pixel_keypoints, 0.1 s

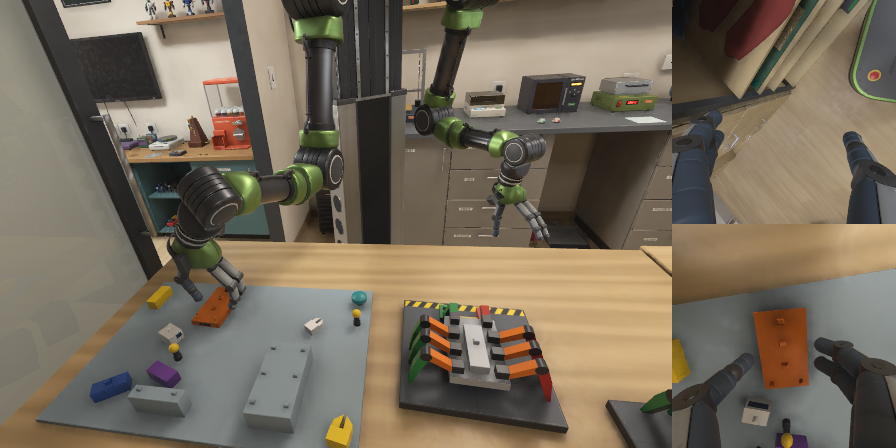R -239 143 653, 12 84 54, 97 2 -24, 65, tips 0 -42 145, 12 41 146, -12 41 147. L 512 25 933, 26 96 11, -37 0 93, 126, tips 0 75 145, 12 -74 147, -12 -74 147. Base. Camera 1312, -8 -87 -48

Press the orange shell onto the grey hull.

R360544512365612509399617512t500504500i500495500m500495500 L670450500658510500703513500 B500500500
